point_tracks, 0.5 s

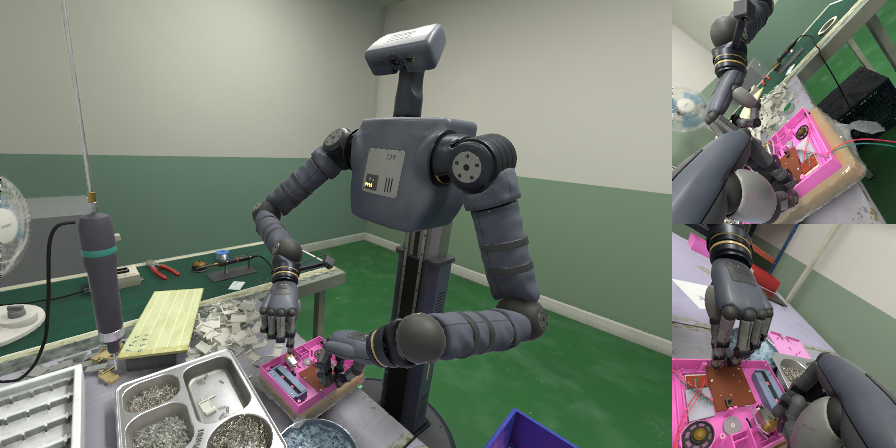R -97 257 642, 4 100 -7, 0 -7 -100, 0, tips 21 45 80, 17 48 124, 6 43 75, -10 40 66, -23 38 60. L 2 297 599, -34 89 31, 66 46 -60, 0, tips 15 -38 125, 21 -51 126, 4 -52 126, -13 -47 121, -28 -49 109. Camera 497, 6 -96 -26
0: (287.0, 288.1, 0.650)
1: (289.2, 344.9, 0.652)
2: (287.8, 348.1, 0.632)
3: (0.021, 0.045, 0.080)
4: (0.017, 0.048, 0.124)
5: (0.006, 0.043, 0.075)
6: (-0.010, 0.040, 0.066)
7: (-0.023, 0.038, 0.060)
10: (358.8, 327.6, 0.562)
11: (339.7, 379.9, 0.593)
12: (332.9, 372.1, 0.605)
13: (0.015, -0.038, 0.125)
14: (0.021, -0.051, 0.126)
15: (0.004, -0.052, 0.126)
16: (-0.013, -0.047, 0.121)
17: (-0.028, -0.049, 0.109)

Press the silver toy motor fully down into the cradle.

0: (286.8, 295.0, 0.654)
1: (288.8, 351.4, 0.656)
2: (287.4, 354.8, 0.636)
3: (0.021, 0.044, 0.080)
7: (-0.022, 0.038, 0.060)
10: (358.8, 327.7, 0.562)
11: (339.7, 380.0, 0.593)
12: (332.9, 372.2, 0.605)
13: (0.016, -0.048, 0.122)
14: (0.021, -0.048, 0.125)
15: (0.004, -0.048, 0.124)
16: (-0.013, -0.047, 0.122)
17: (-0.027, -0.049, 0.109)
